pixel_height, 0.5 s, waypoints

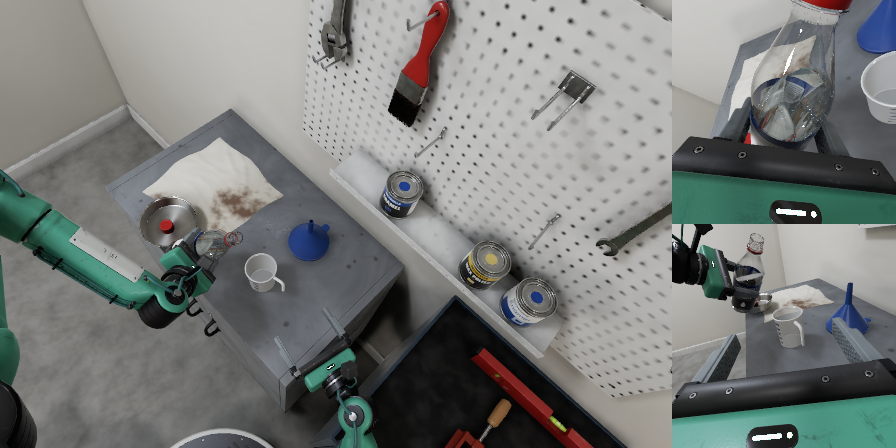R 29 933 234, -55 10 83, 83 -1 55, 110. L -204 935 420, 18 50 85, 59 63 -50, 66. Camera 1090, 9 88 46, 99 -11 0

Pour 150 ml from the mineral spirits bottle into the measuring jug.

R303332151501503501500 L198247136505486511496
